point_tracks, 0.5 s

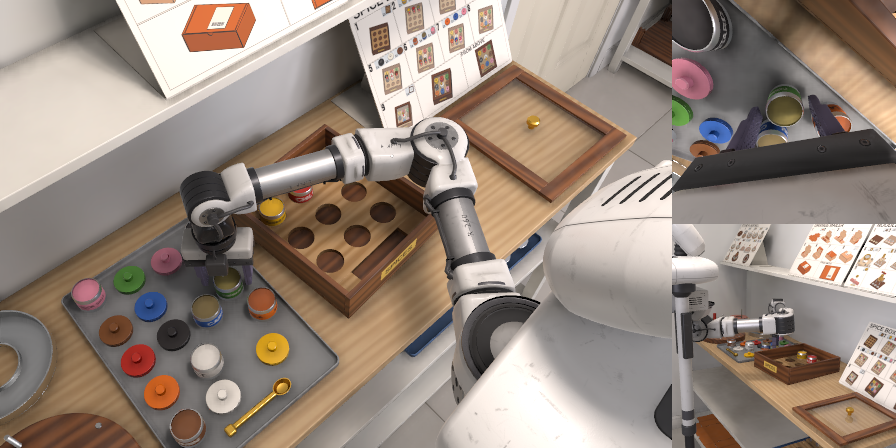R -193 94 1060, -1 59 81, 100 -2 3, 66. Base. Camera 967, 1 -58 -82
0: (215.5, 237.8, 0.963)
1: (201.3, 276.8, 1.059)
2: (249.9, 275.6, 1.062)
base: (0.000, 0.000, 0.000)

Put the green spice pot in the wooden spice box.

0: (216.8, 242.7, 0.975)
1: (213.9, 280.6, 1.071)
2: (239.5, 280.0, 1.073)
